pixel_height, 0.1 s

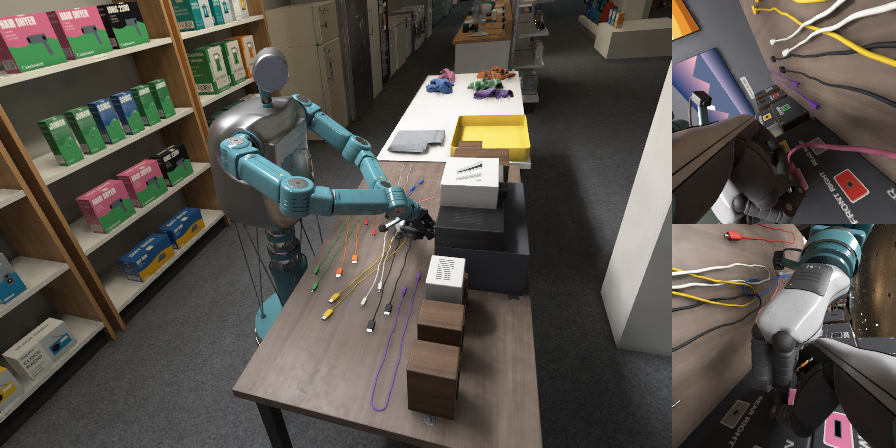R 227 727 1050, 54 81 -21, 29 5 96, 5, tips 15 33 107, 19 62 109, 6 45 63. L 205 722 1053, 86 35 -37, 40 0 92, 0, tips 16 -42 105, 20 -49 107, 7 -45 63. Base. Camera 830, -6 52 85, 99 12 0

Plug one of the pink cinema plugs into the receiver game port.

R435234102499499500495t506527479i506472477m500500501 L429233107500500500500t506476480i507524477m500500500 B500500500
